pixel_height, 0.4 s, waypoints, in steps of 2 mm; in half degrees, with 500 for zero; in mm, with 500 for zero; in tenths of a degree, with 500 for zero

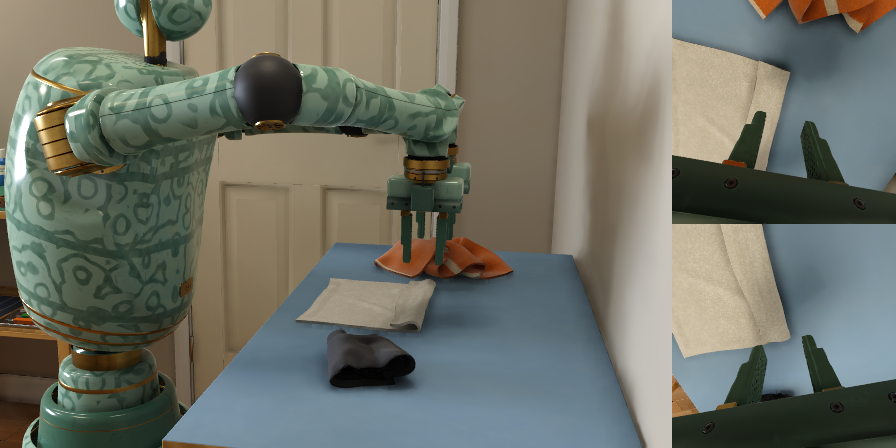R 137 301 1201, 0 100 0, 97 1 -22, 38. L 176 301 1369, 0 100 1, 98 0 -21, 38. Base. Camera 1217, 0 21 98, 100 -1 0

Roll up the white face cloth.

R421310413503500515500 L431284409503500515500 B500500500
